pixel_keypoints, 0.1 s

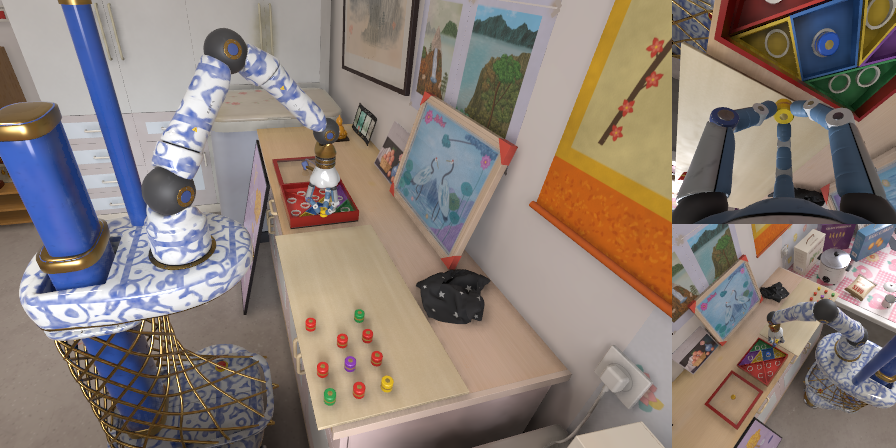R -38 -50 1201, -4 83 56, 97 -11 23, 20, tips 0 -18 146, 15 8 146, -16 9 146. Base. Camera 723, 4 -82 -56

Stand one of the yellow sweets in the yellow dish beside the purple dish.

R489410551485459551492458548t500509496i487495494m512492494 B500500500
